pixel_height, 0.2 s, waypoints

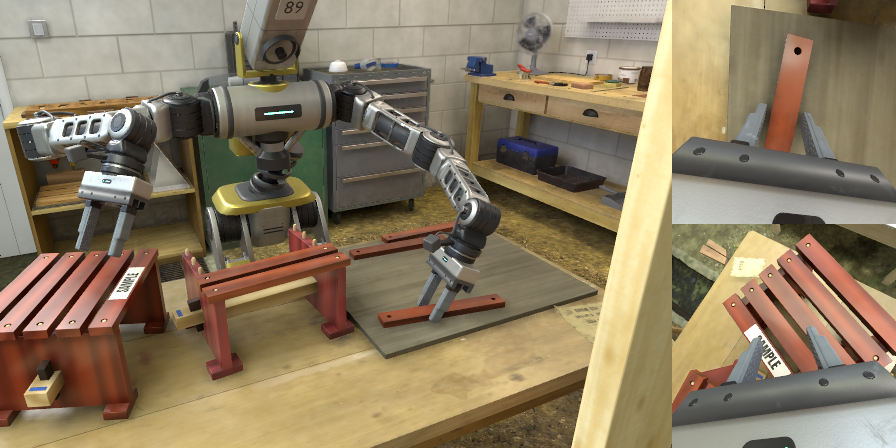R -399 353 767, -21 82 -53, -93 0 37, 60. L 180 551 878, -43 90 -11, -26 0 97, 47. Base. Camera 580, -1 38 92, 100 2 0

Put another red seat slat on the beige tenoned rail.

R098246226 L429308029500500500500 B500500500
